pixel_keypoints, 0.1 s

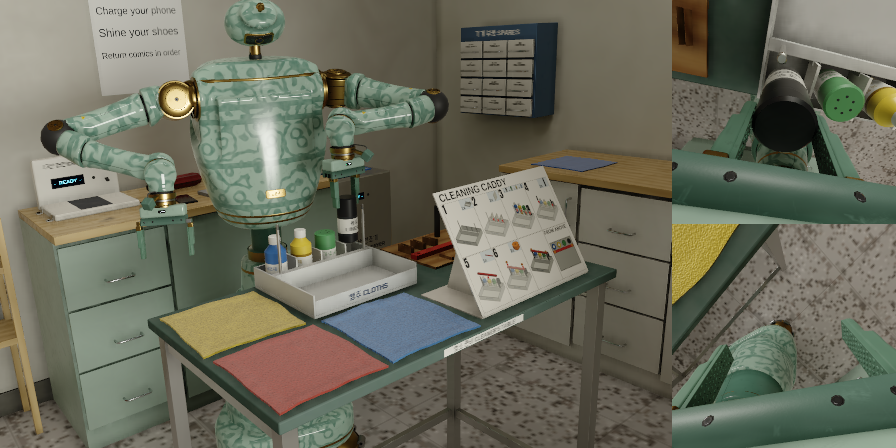R -431 72 1631, 7 99 11, -99 8 -7, 110. L 27 -62 1749, 6 96 27, -80 21 -56, 55. Base. Camera 610, -5 -96 -27

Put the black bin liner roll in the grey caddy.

L506404501499473502518465499 B500500500
